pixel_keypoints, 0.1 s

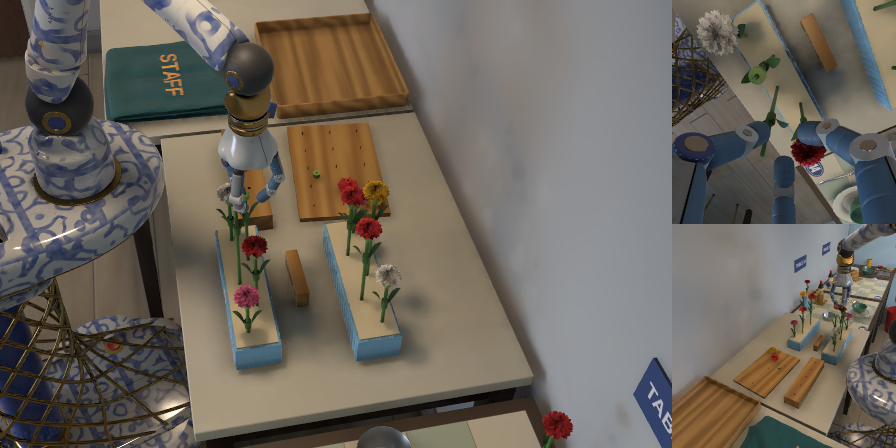R -144 -46 1359, -7 69 72, 67 57 -48, 26, tips 0 -21 147, 18 10 147, -18 11 147. Base. Camera 1225, 4 -70 -72

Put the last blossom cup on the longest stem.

R425368513416441511432460514t500502500i498499500m502499500 B500500500
